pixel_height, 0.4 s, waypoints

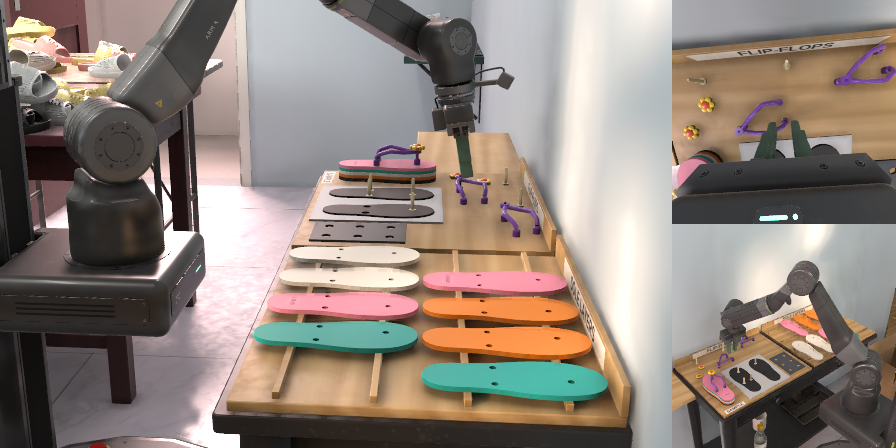R 226 383 1558, 17 99 -2, -9 -1 -100, 20. Base. Camera 459, 0 30 96, 100 1 0

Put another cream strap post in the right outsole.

R521173072499500487500 B500500500
